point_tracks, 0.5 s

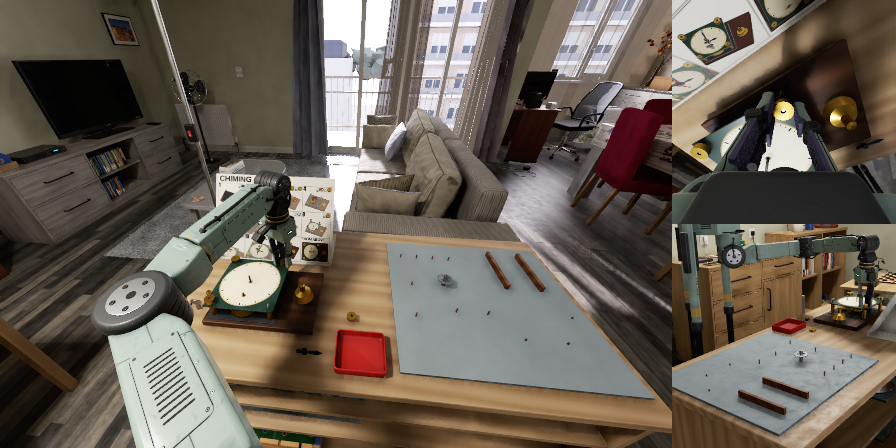R -158 108 758, 0 83 56, 81 33 -49, 24. Base. Camera 606, 0 -83 -56
0: (278.1, 226.0, 0.691)
1: (278.0, 255.6, 0.769)
2: (288.3, 261.4, 0.747)
base: (0.000, 0.000, 0.000)

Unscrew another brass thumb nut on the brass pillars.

0: (278.2, 225.6, 0.693)
1: (277.8, 260.2, 0.752)
2: (288.5, 256.2, 0.767)
